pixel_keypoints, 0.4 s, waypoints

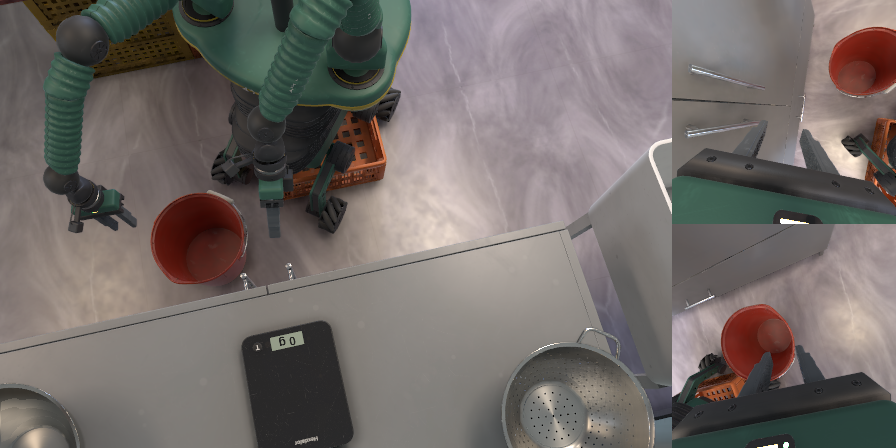R -556 -2 1452, 17 38 91, -98 17 11, 40. L -136 -6 1225, -2 70 72, -9 -72 69, 56. Camera 1857, -1 -28 -96

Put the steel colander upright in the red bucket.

R248454442288482447264487447 L431414426435461433435500429
